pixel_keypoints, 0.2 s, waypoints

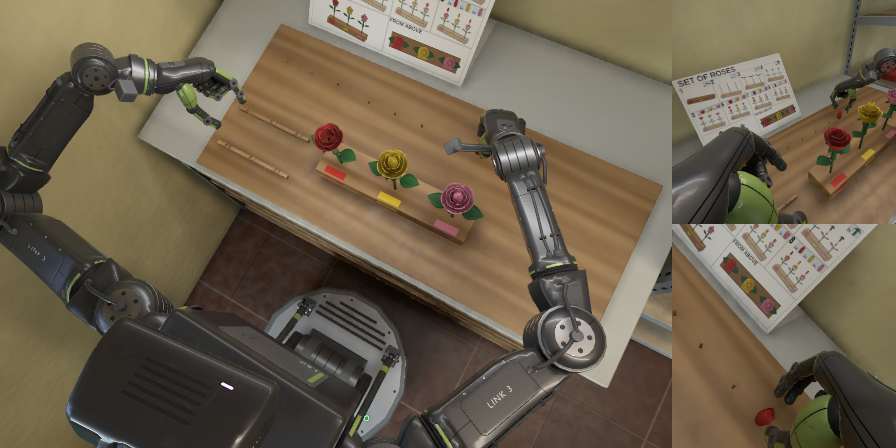R 314 -172 973, 7 20 98, 17 -97 18, 30, tips 15 24 124, 24 69 126, 6 70 125, -10 40 66, -22 39 59. L -201 -211 849, 51 51 69, -72 70 1, 31, tips 15 -15 125, 15 -79 126, 6 -44 74, -10 -40 66, -22 -39 59. Base. Camera 1017, -14 -21 -97

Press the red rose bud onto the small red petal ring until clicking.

R660345519644396516646363516t500500500i500500499r500500500l500500500 L343256500t500500500i500500500m500500500r500500500l500500500 B500500500
